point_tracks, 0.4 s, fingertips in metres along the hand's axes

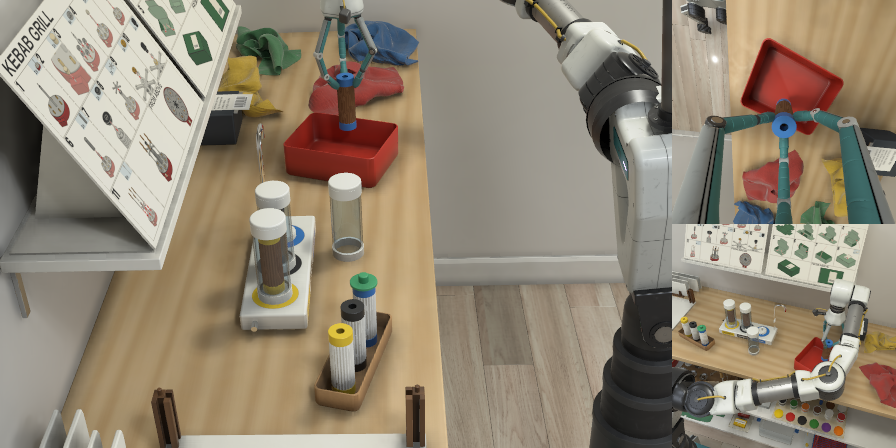R 19 -290 2037, 5 84 55, -90 -20 39, 30, tips 0 -22 199, 19 11 199, -18 11 199. Base. Camera 1042, -5 -84 -54
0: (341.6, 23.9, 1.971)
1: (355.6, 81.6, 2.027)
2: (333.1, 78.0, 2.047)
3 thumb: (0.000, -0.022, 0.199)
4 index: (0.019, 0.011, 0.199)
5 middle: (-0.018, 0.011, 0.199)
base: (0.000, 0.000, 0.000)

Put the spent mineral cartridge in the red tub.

0: (343.0, 52.2, 2.005)
1: (353.4, 107.7, 2.063)
2: (337.9, 105.0, 2.077)
3 thumb: (0.000, -0.014, 0.196)
4 index: (0.007, 0.003, 0.195)
5 middle: (-0.006, 0.004, 0.195)
